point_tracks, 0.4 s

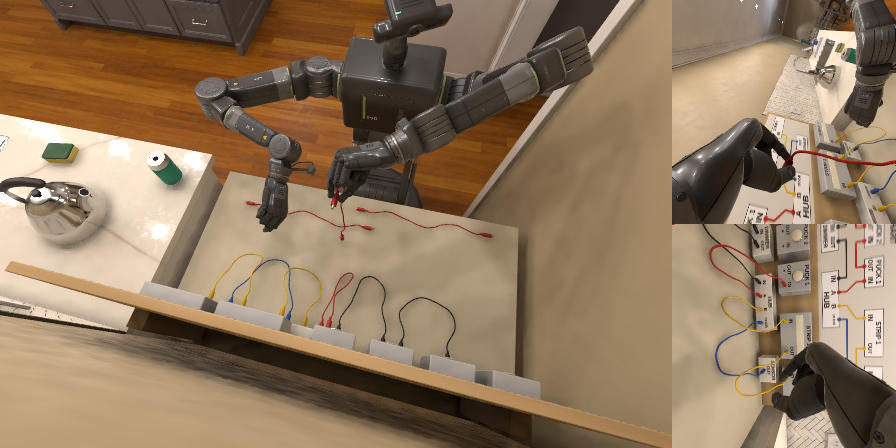R -206 0 936, -59 62 51, 35 77 -54, 9, tips 15 30 124, 16 64 126, 7 44 74, -10 40 66, -22 39 59. L 2 -62 672, -42 80 42, 90 33 27, 2, tips 15 -34 125, 16 -58 126, 6 -44 64, -10 -42 57, -22 -42 51. Base. Camera 1013, -4 -41 -91
0: (285.3, 195.2, 0.875)
1: (262.7, 219.2, 0.944)
2: (265.0, 226.8, 0.929)
3: (0.015, 0.030, 0.124)
4: (0.016, 0.064, 0.126)
5: (0.007, 0.044, 0.074)
6: (-0.010, 0.040, 0.066)
7: (-0.022, 0.039, 0.059)
10: (362.6, 140.7, 0.621)
11: (340.8, 195.1, 0.675)
12: (331.4, 191.4, 0.669)
13: (0.015, -0.034, 0.125)
14: (0.016, -0.058, 0.126)
15: (0.006, -0.044, 0.064)
16: (-0.010, -0.042, 0.057)
17: (-0.022, -0.042, 0.051)
base: (0.000, 0.000, 0.000)

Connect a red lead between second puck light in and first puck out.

0: (285.3, 195.1, 0.875)
1: (262.8, 219.0, 0.944)
2: (265.0, 226.6, 0.929)
3: (0.015, 0.029, 0.124)
4: (0.015, 0.064, 0.126)
5: (0.006, 0.044, 0.074)
7: (-0.021, 0.039, 0.059)
10: (380.9, 155.5, 0.664)
11: (364.9, 208.3, 0.714)
12: (356.8, 206.8, 0.705)
13: (0.016, -0.042, 0.123)
14: (0.017, -0.050, 0.124)
17: (-0.022, -0.042, 0.052)
